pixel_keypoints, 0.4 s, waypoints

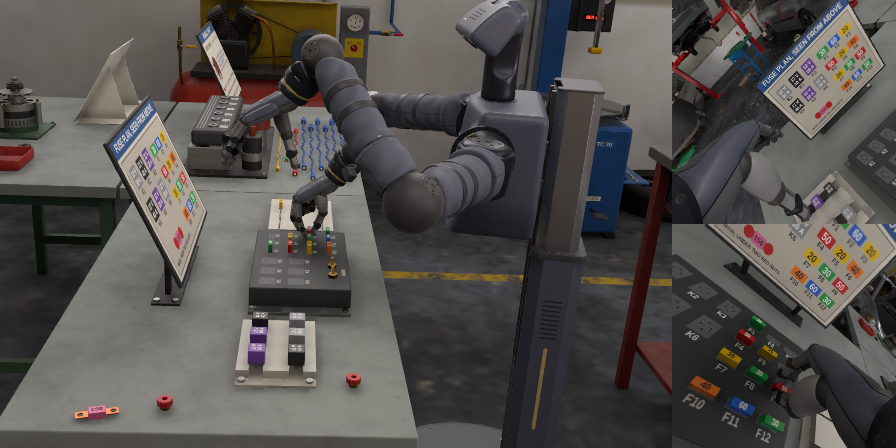R -64 15 1923, -5 93 35, -100 -4 -3, 3, tips 15 37 124, 24 55 125, 7 55 125, -10 43 56, -22 42 51. L -132 -116 1465, -5 94 35, 98 10 -15, 96, tips 15 12 123, 21 -106 124, 4 -106 125, -13 -107 122, -28 -104 102. Base. Camera 1554, 5 -94 -35

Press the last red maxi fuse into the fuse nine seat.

R474426499479498499466497499t500495499i500505499m500505499r500500500l500500500 L428305500 B500500500
